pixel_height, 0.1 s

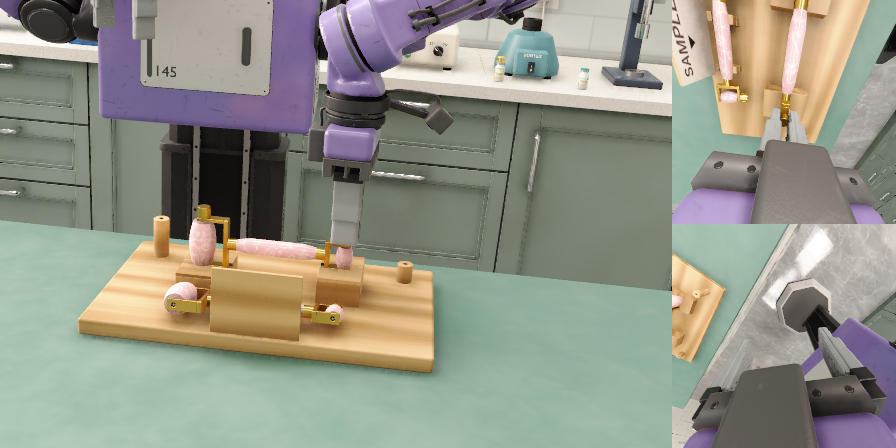R -269 182 1187, 0 100 0, -67 0 74, 94. L 36 344 902, 0 100 0, 15 0 99, 13. Camera 437, 3 35 94, 100 -7 0

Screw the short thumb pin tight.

R122023255 L345229093500529500495
